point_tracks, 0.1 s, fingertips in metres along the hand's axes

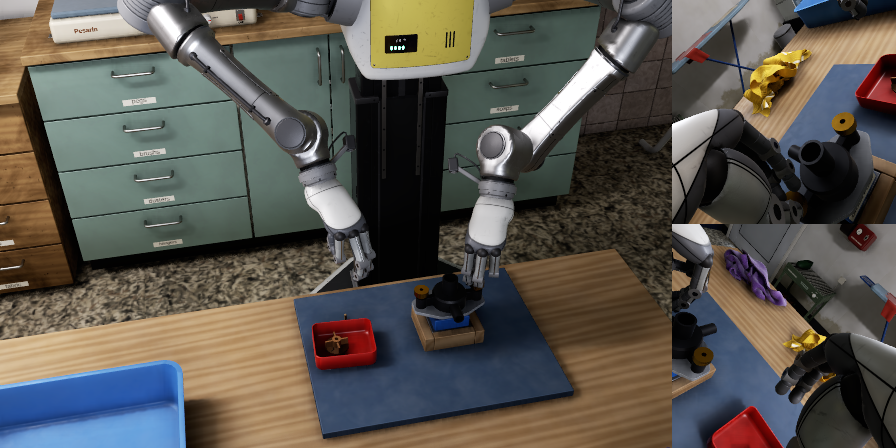R 22 62 1365, 4 80 59, 51 50 -71, 59, tips 12 13 134, 26 88 135, 7 89 135, -11 43 71. L 252 93 1412, 4 80 59, 29 -58 76, 6, tips 17 -39 134, 26 -62 135, 7 -58 133, -11 -43 71. Base. Camera 1061, -3 -80 -59
0: (345.7, 201.9, 1.294)
1: (336.2, 246.7, 1.393)
2: (359.8, 270.8, 1.337)
3 thumb: (0.012, 0.013, 0.134)
4 index: (0.026, 0.088, 0.135)
5 middle: (0.007, 0.089, 0.135)
6 ring: (-0.011, 0.043, 0.071)
10: (480.0, 220.8, 1.341)
11: (476.2, 270.1, 1.422)
12: (473.9, 279.0, 1.402)
13 thumb: (0.017, -0.039, 0.134)
14 index: (0.026, -0.062, 0.135)
15 middle: (0.007, -0.058, 0.133)
16 ring: (-0.011, -0.043, 0.071)
base: (0.000, 0.000, 0.000)

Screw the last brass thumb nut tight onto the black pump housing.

0: (345.7, 202.3, 1.293)
1: (336.1, 247.1, 1.392)
2: (359.8, 271.3, 1.336)
4 index: (0.026, 0.089, 0.135)
10: (481.7, 223.5, 1.344)
11: (481.8, 273.0, 1.424)
12: (471.2, 280.3, 1.409)
14 index: (0.026, -0.063, 0.135)
15 middle: (0.007, -0.066, 0.137)
16 ring: (-0.011, -0.043, 0.072)
